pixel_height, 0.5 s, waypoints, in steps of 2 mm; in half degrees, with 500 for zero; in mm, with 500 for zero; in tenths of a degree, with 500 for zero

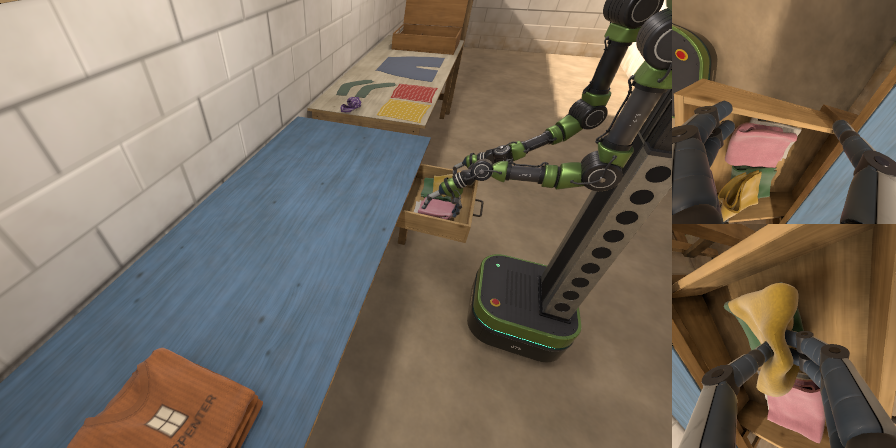R 575 955 1389, -38 90 22, 78 44 -45, 4, tips 0 -16 146, 12 4 147, -12 6 147. L 407 892 1081, -19 98 8, -97 -20 11, 110, tips 0 64 145, 12 -63 146, -12 -63 146. Base. Camera 1725, -1 67 75, 100 2 0

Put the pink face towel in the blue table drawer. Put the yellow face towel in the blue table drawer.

R458181379500485500496t500519492i500485493m500484493 L439208416500500500499t500499500i500501500m500500501
